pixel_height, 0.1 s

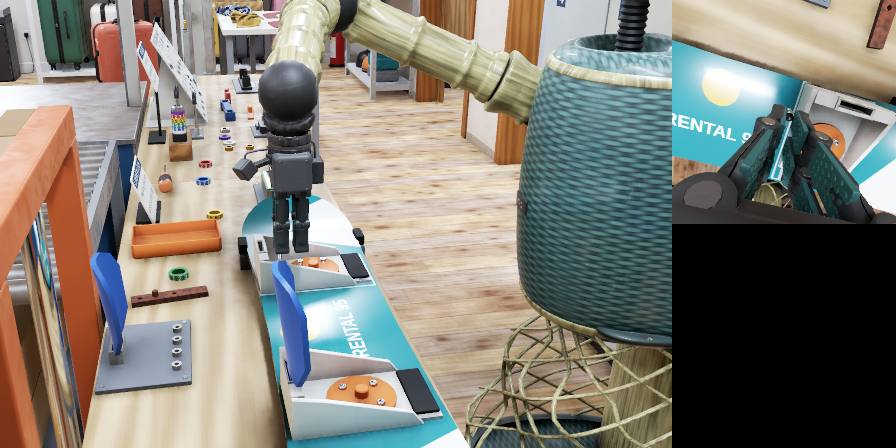R -67 456 1005, -1 100 0, -19 0 98, 9. Base. Camera 600, 0 39 92, 100 0 0

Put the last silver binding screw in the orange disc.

R316231140501500499491 B500500500
